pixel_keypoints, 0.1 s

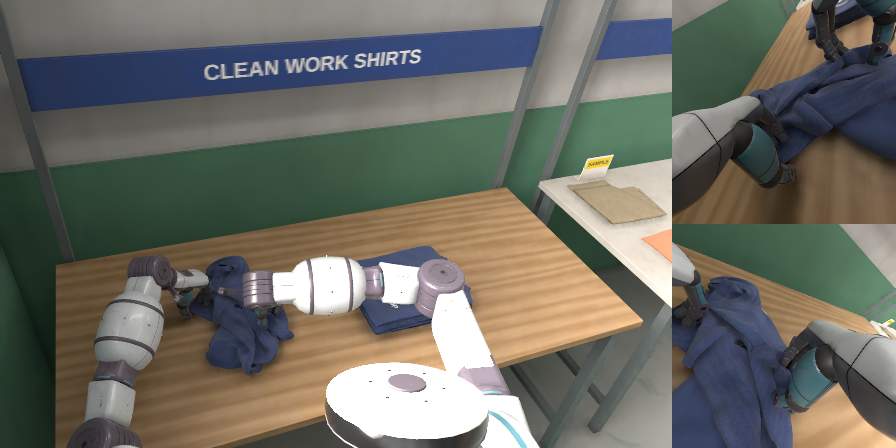R -192 262 1590, -7 79 61, 25 -58 77, 44, tips 22 26 153, 30 90 154, 6 90 154. L -409 245 1640, -7 77 63, -57 49 -66, 43, tips 22 -26 153, 30 -89 154, 6 -90 154. Base. Camera 1262, 8 -78 -62

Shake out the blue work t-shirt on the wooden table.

R432591501428646503435626499t500500500i500500500m500499500 L357580501351634498369613502t500500500i500500500m500499500 B500500500
